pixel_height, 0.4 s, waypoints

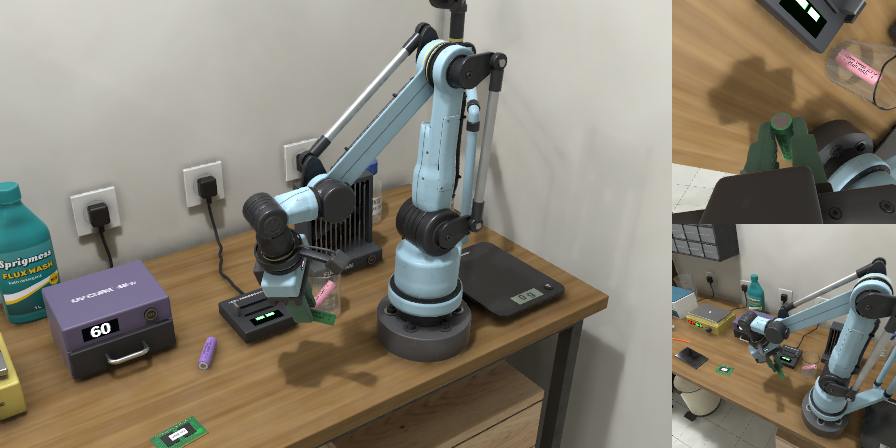R -56 632 914, 20 92 32, 14 -35 92, 17. Camera 738, 0 47 88, 100 1 0

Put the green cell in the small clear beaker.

R308277133515546527483
